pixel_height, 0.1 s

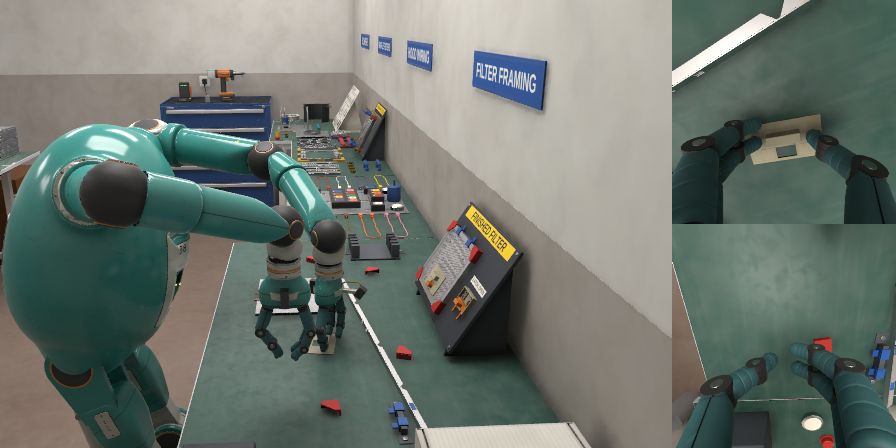R -90 561 1020, 0 100 0, 100 0 8, 13, tips 0 -15 146, 12 14 146, -12 15 146. L -17 657 1248, 0 100 0, -33 0 -95, 48, tips 0 33 146, 12 -32 147, -12 -32 146. Base. Camera 676, 0 30 95, 100 0 0

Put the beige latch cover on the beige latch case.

R286348115500500500501t500500500i500500500m500500500 L328336019500500500491t500495500i500507500m500507500 B500500500
